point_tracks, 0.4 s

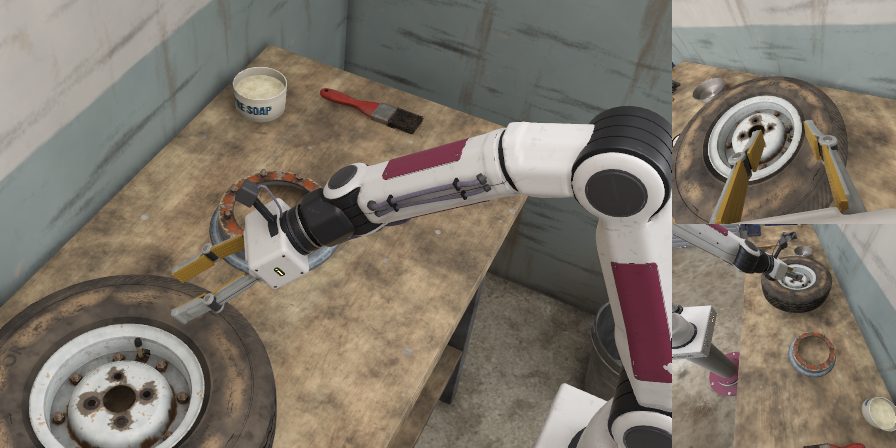R -203 91 1228, -84 44 32, -12 -72 68, 60. Camera 1167, 4 -69 -72
0: (257.5, 252.0, 1.190)
1: (186.4, 313.1, 1.200)
2: (185.9, 267.7, 1.255)

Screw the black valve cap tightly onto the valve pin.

done
